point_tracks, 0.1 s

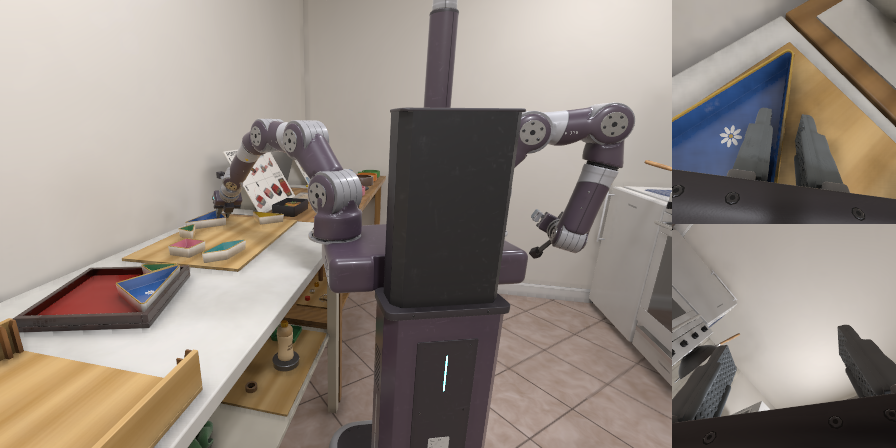R 660 -4 1089, 37 -17 92, -82 -52 23, 94. L -436 -40 1372, -41 51 76, 86 -5 50, 25. Base. Camera 382, 0 -96 -27
0: (559.1, 229.0, 0.980)
1: (568.9, 231.6, 1.076)
2: (533.1, 212.1, 1.103)
10: (227.5, 194.8, 1.281)
11: (227.6, 212.3, 1.383)
12: (215.8, 212.7, 1.360)
base: (0.000, 0.000, 0.000)

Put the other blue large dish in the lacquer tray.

0: (559.1, 229.1, 0.979)
1: (569.0, 231.6, 1.076)
2: (533.2, 212.1, 1.102)
10: (227.5, 194.9, 1.281)
11: (224.4, 212.5, 1.376)
12: (219.1, 212.7, 1.366)
